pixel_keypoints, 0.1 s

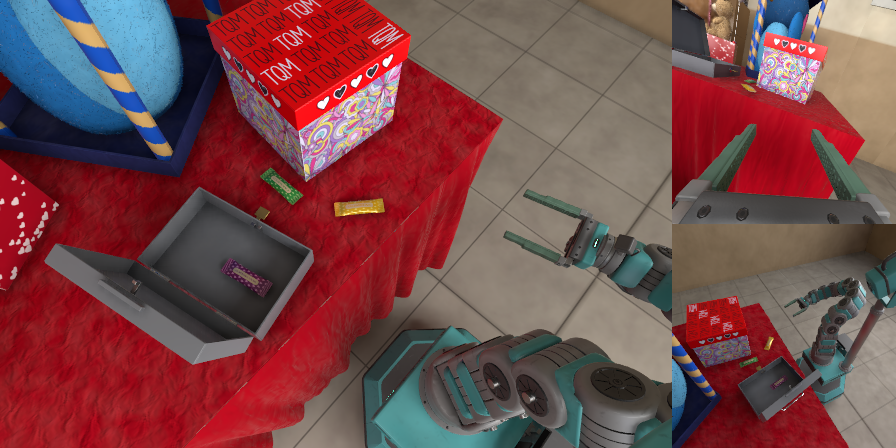R 347 -16 772, -85 -43 29, 49 -85 18, 80. Camera 708, -1 -43 -90

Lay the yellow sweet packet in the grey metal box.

R748529500
